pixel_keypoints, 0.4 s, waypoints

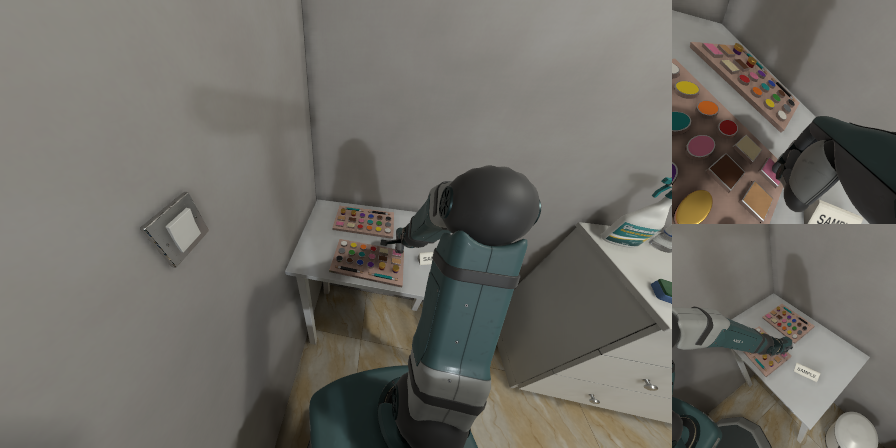R 235 101 850, 0 73 69, 20 -67 71, 0, tips 21 44 80, 17 46 124, 7 43 75. Base. Camera 686, 0 -73 -68

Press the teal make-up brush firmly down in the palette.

R571489446563529451563523452t500500501i500502501m500500500
